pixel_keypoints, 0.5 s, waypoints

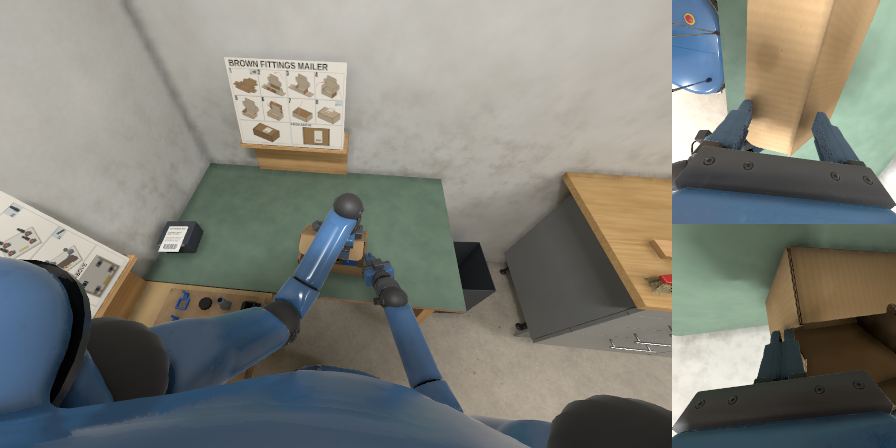R 118 122 917, -20 -41 89, -97 20 -13, 4. L 34 66 844, 1 49 87, 14 -87 48, 78. Base. Head 8 55. Camera 916, 0 -57 -82

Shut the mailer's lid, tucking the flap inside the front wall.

R543579504535549505526552503 L509501539510513529507546531 B500500500 E500500
